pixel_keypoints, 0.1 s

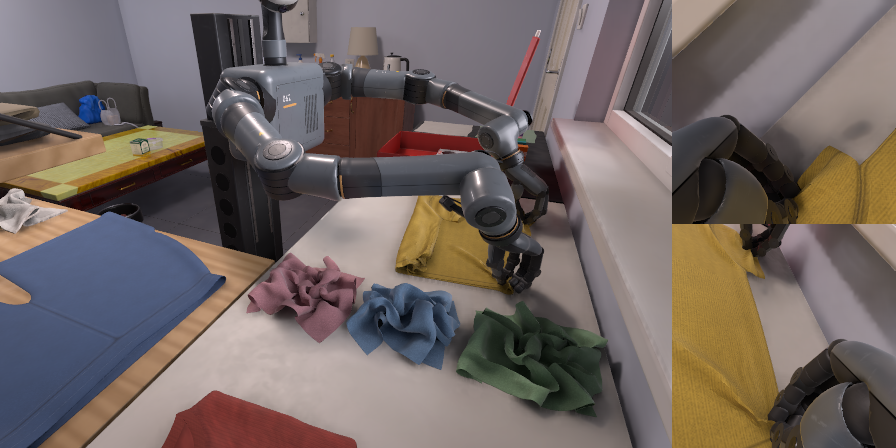R 320 107 700, 1 89 46, 91 -20 37, 0, tips 18 46 119, 25 58 124, 6 59 124, -13 56 121. L 474 -15 929, -1 89 45, -82 -27 51, 0, tips 18 -46 120, 25 -59 124, 6 -57 123, -13 -56 121. Base. Camera 1199, 0 -88 -47

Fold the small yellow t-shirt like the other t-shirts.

R678503502660588502667584502t503521488i499483493m500492496r500500500 L695425504678491505686494505t503480489i498518492m500508497r500501500 B500500500
